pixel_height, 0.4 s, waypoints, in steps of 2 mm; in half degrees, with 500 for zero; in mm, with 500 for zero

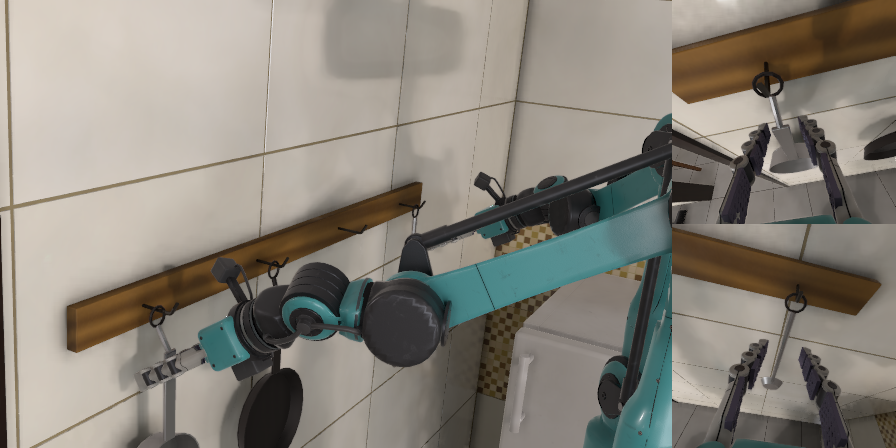R 229 447 1570, -75 50 43, 50 0 87, 48. L -178 465 955, -71 57 41, 50 0 86, 44. Camera 1949, 2 26 96, 100 -8 0

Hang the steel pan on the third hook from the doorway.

R434240751 L162369742500500500460
